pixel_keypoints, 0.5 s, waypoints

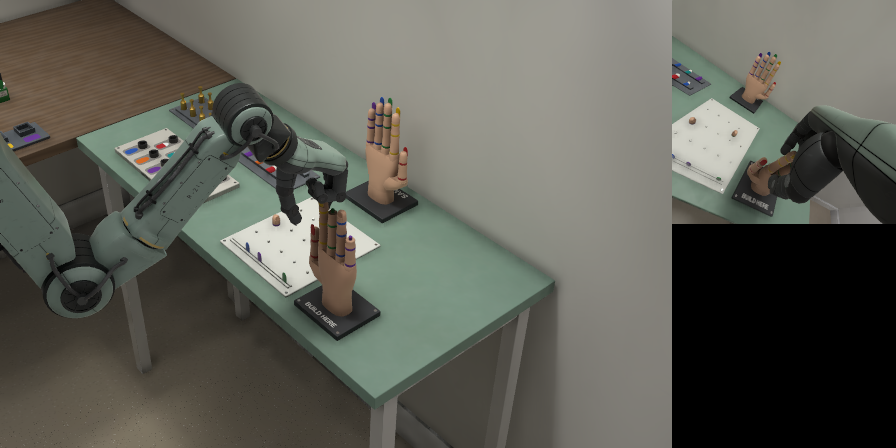R -40 -26 1468, 1 79 61, 81 -36 46, 23, tips 20 25 148, 20 83 149, 8 52 83, -13 48 76. Base. Camera 1066, 0 -80 -60

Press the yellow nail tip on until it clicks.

R472397506461495505485480507t500499501i499506501m499500510r500500503 B500500500
